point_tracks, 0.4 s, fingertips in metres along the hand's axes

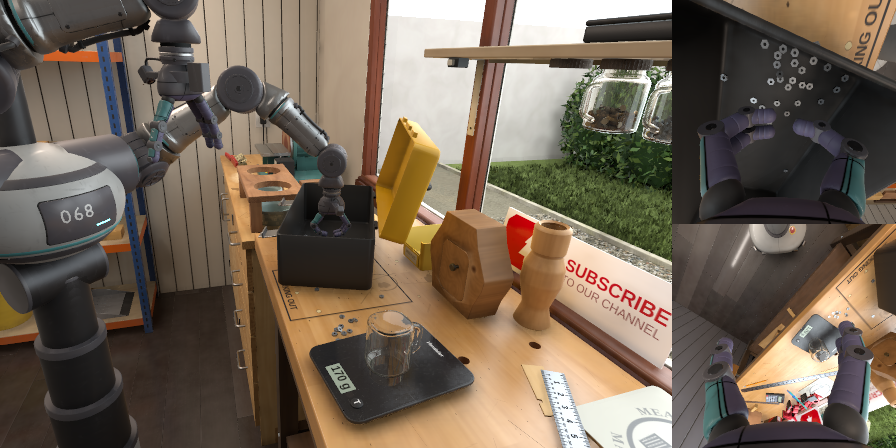R -186 -96 511, -3 93 37, 46 -31 83, 83, tips 0 -50 96, 8 49 97, -8 49 97. L -12 29 907, -3 93 37, -98 5 -20, 13, tips 0 13 84, 8 -11 84, -8 -11 85. Camera 462, 3 -93 -37
0: (174.4, 40.6, 0.467)
1: (150.9, 153.3, 0.468)
2: (214.5, 140.0, 0.554)
3 thumb: (0.000, -0.050, 0.096)
4 index: (0.008, 0.049, 0.097)
5 middle: (-0.008, 0.049, 0.097)
10: (330.9, 183.6, 0.863)
11: (322.3, 236.5, 0.904)
12: (336.8, 235.7, 0.911)
13 thumb: (0.000, 0.013, 0.084)
14 index: (0.008, -0.011, 0.084)
15 middle: (-0.008, -0.011, 0.085)

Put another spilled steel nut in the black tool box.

0: (174.3, 40.6, 0.467)
1: (150.8, 153.3, 0.468)
2: (214.4, 140.0, 0.554)
10: (335.4, 171.2, 0.809)
11: (327.0, 229.0, 0.845)
12: (340.5, 226.3, 0.861)
